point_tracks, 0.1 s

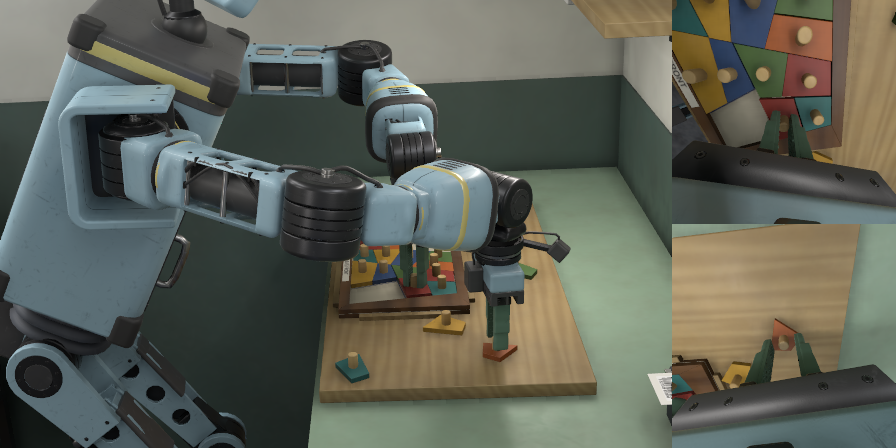R 231 159 1602, 5 93 37, 10 36 -93, 30. L 127 87 1794, 6 93 36, 90 11 -41, 13. Base. Camera 799, -6 -93 -37
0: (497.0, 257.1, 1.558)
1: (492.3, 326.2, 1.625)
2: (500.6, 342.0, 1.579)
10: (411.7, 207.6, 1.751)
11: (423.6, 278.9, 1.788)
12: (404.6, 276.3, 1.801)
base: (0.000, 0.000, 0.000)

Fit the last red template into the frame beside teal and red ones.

0: (496.4, 262.8, 1.561)
1: (491.9, 331.6, 1.629)
2: (500.2, 347.5, 1.583)
10: (412.7, 209.9, 1.752)
11: (422.8, 280.9, 1.790)
12: (407.5, 278.8, 1.801)
